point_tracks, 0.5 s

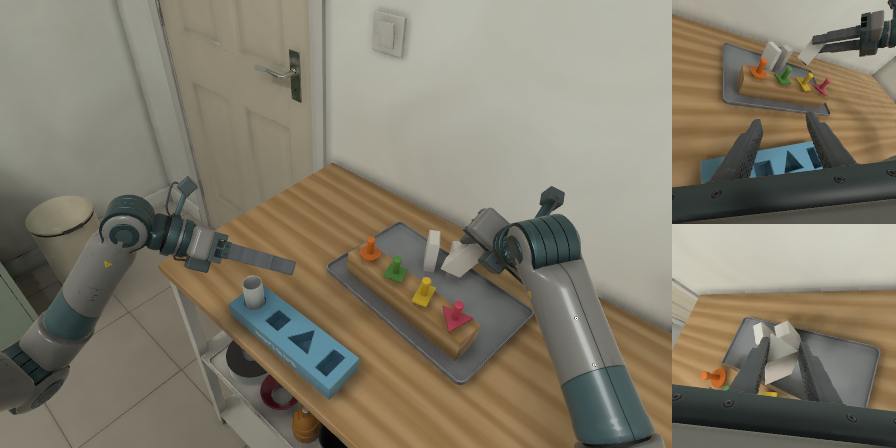R 267 44 814, 1 7 100, 74 68 -5, 42. L -100 73 779, 86 29 43, 44 1 -90, 64. Camera 719, 1 -76 -65
0: (501.0, 245.6, 0.694)
1: (464.6, 235.4, 0.815)
2: (489.2, 257.7, 0.812)
10: (214.5, 245.9, 0.728)
11: (287.4, 266.1, 0.742)
12: (272.2, 261.5, 0.817)

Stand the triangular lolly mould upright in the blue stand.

0: (479.0, 243.5, 0.651)
1: (446.1, 233.6, 0.772)
2: (450.8, 263.0, 0.767)
10: (267.2, 255.2, 0.739)
11: (340.6, 241.9, 0.726)
12: (332.0, 269.6, 0.796)
